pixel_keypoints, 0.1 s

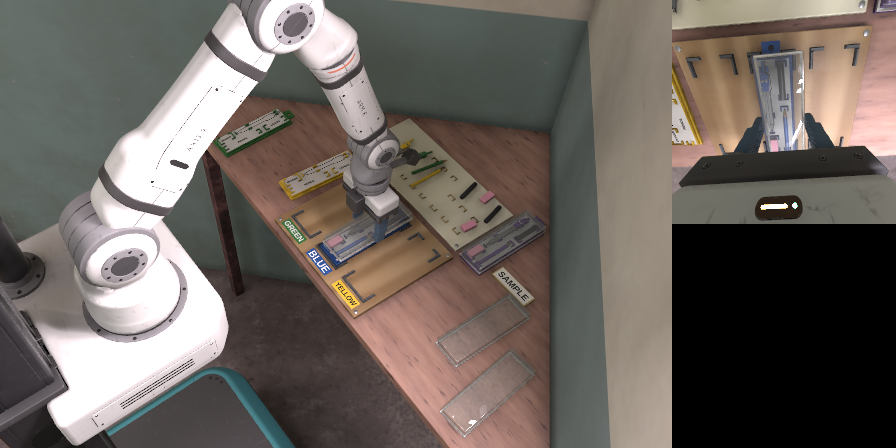R 63 1 1369, 0 61 79, 58 64 -50, 57. Base. Camera 1151, 0 -61 -80

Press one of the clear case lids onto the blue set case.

R531435508517479506538513509 B500500500
